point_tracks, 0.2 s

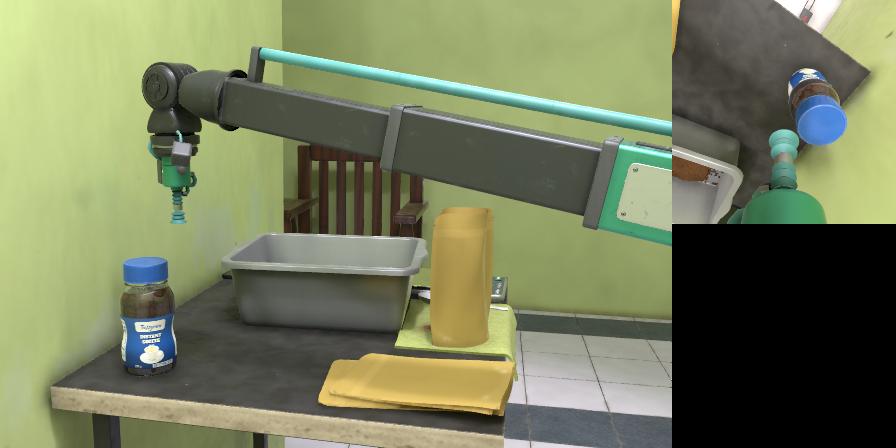R -229 -2 1026, 0 98 17, -86 9 -51, 40. Camera 405, 0 -98 -17
0: (174.0, 138.5, 1.005)
1: (197.2, 219.6, 1.041)
2: (157.2, 223.3, 1.011)

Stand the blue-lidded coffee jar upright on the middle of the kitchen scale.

0: (147.4, 153.6, 1.015)
1: (171.0, 233.4, 1.052)
2: (130.6, 237.5, 1.021)
